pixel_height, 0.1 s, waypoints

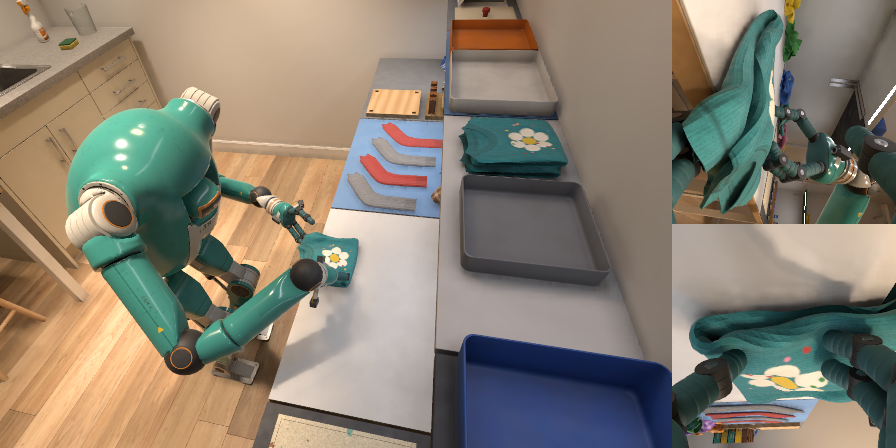R -81 847 639, 14 79 60, -98 0 22, 52, tips 0 -35 145, 12 34 146, -12 34 146. L -137 828 783, 74 8 -67, 10 -100 -2, 87, tips 0 52 145, 12 -52 146, -12 -51 146. Base. Camera 877, -5 71 70, 100 7 0

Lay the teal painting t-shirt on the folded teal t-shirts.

R328273029500500500502t500500500i500502501m500500500 L310232049500501500501t500500500i500500500m500500500 B500500500
